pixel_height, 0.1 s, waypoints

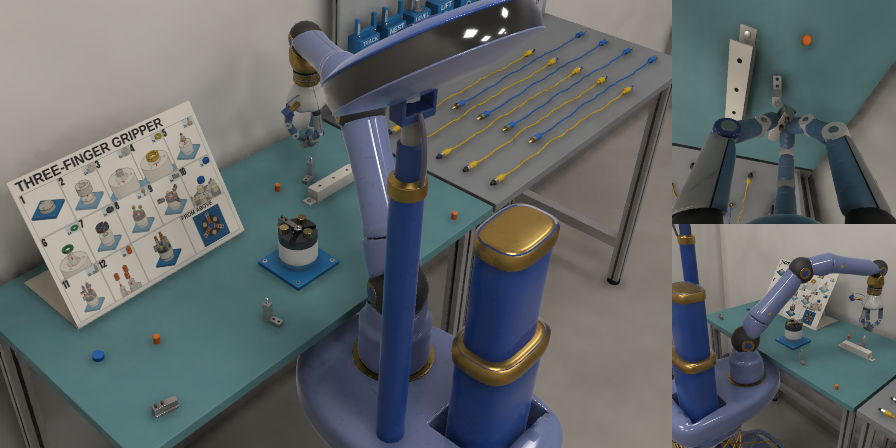R -56 1068 1725, 0 100 2, -56 -1 83, 6, tips 0 -15 145, 5 7 142, -5 7 142. Base. Camera 1170, 1 61 80, 100 -1 0

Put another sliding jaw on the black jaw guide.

R302143138499483499510t500525485i478484481m521483480 B500500500
